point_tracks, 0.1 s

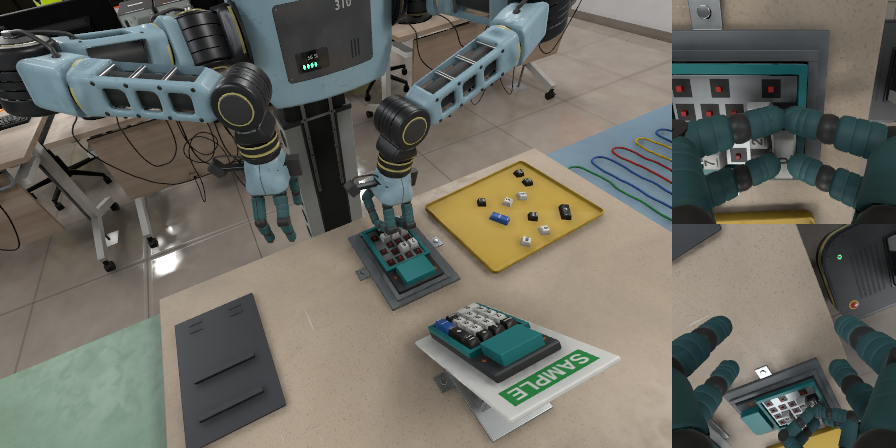R -92 -14 600, 13 68 72, 4 -73 68, 70, tips 19 -43 131, 19 43 131, -19 43 131, -19 -43 131. L 96 4 682, -3 74 67, -38 -63 68, 0, tips 19 6 109, 19 -7 109, -19 -10 110, -19 10 110. Base. Camera 543, -13 -69 -72
0: (263.8, 159.6, 0.514)
1: (279.1, 234.5, 0.569)
2: (286.4, 198.0, 0.631)
3: (0.019, -0.043, 0.131)
4: (0.019, 0.043, 0.131)
5: (-0.019, 0.043, 0.131)
6: (-0.019, -0.043, 0.131)
10: (391.5, 174.7, 0.601)
11: (380.7, 221.6, 0.689)
12: (385.4, 228.0, 0.675)
13: (0.019, 0.006, 0.109)
14: (0.019, -0.007, 0.109)
15: (-0.019, -0.010, 0.110)
16: (-0.019, 0.010, 0.110)
base: (0.000, 0.000, 0.000)

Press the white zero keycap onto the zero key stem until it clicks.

0: (263.9, 159.5, 0.514)
1: (279.1, 234.4, 0.569)
2: (286.5, 198.0, 0.631)
3: (0.019, -0.044, 0.131)
10: (392.1, 180.0, 0.610)
11: (381.4, 225.6, 0.698)
12: (386.1, 232.0, 0.684)
13: (0.019, 0.005, 0.108)
14: (0.019, -0.005, 0.107)
15: (-0.019, -0.007, 0.107)
16: (-0.019, 0.007, 0.108)
